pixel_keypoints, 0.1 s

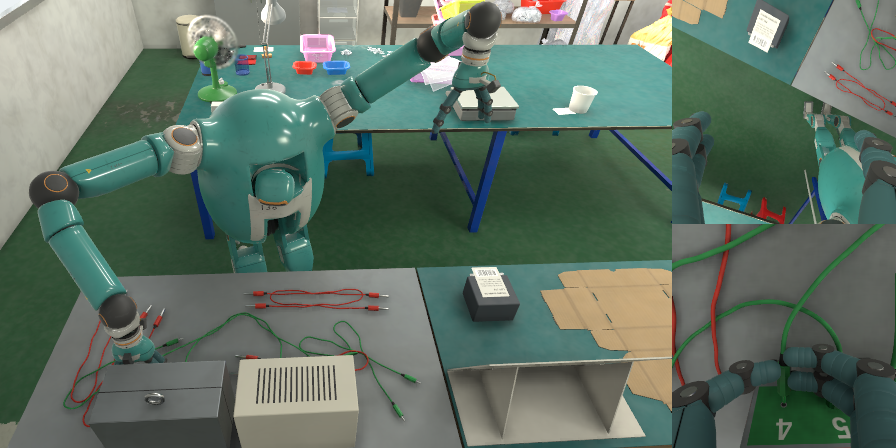R -462 375 1107, 0 81 59, 100 -5 8, 2, tips 0 -11 129, 12 8 129, -12 10 130. L 305 -250 1115, -2 76 65, -89 28 -35, 126, tips 0 75 145, 12 -74 147, -12 -74 147. Base. Camera 1052, 2 -76 -65

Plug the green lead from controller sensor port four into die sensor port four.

R295686492305735493311735492t500523481i500482488m500478485 L634274500 B500500500
